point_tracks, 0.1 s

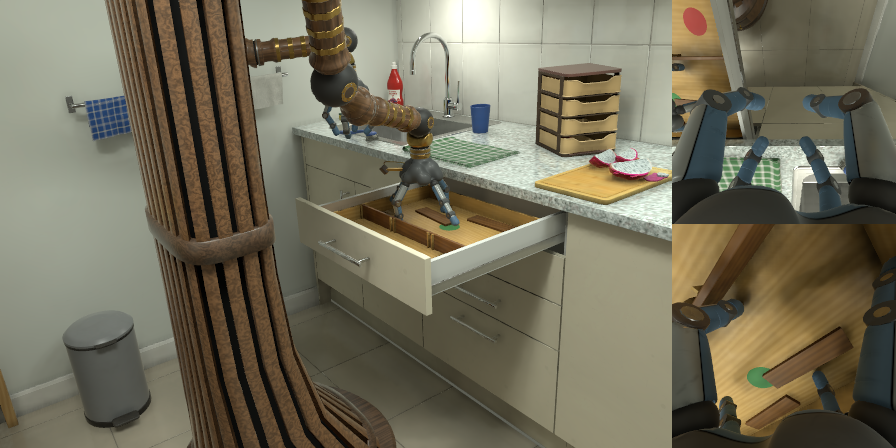R 261 -29 1757, 8 93 35, 84 -26 47, 149, tips 0 -85 179, 144 0 160, 0 84 179, -144 0 159. L 51 -310 1918, 8 93 35, -97 0 24, 80, tips 0 49 179, 50 0 179, 0 -50 179, -50 0 179. Base. Camera 1413, -8 -93 -35
0: (420.0, 175.4, 1.715)
1: (399.1, 220.6, 1.717)
2: (442.4, 206.8, 1.797)
3: (0.000, -0.085, 0.179)
4: (0.144, 0.000, 0.160)
5: (0.000, 0.084, 0.179)
6: (-0.144, 0.000, 0.159)
10: (347.6, 92.3, 1.876)
11: (335.7, 129.6, 1.930)
12: (365.2, 128.5, 1.906)
13: (0.000, 0.049, 0.179)
14: (0.050, 0.000, 0.179)
15: (0.000, -0.050, 0.179)
16: (-0.050, 0.000, 0.179)
base: (0.000, 0.000, 0.000)

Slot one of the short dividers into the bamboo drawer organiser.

0: (420.1, 176.1, 1.715)
1: (399.2, 221.3, 1.718)
2: (442.5, 207.3, 1.798)
4: (0.146, 0.000, 0.157)
5: (-0.001, 0.085, 0.179)
6: (-0.147, 0.000, 0.157)
10: (347.6, 92.3, 1.875)
11: (335.7, 129.6, 1.930)
12: (365.2, 128.5, 1.905)
13: (0.000, 0.050, 0.179)
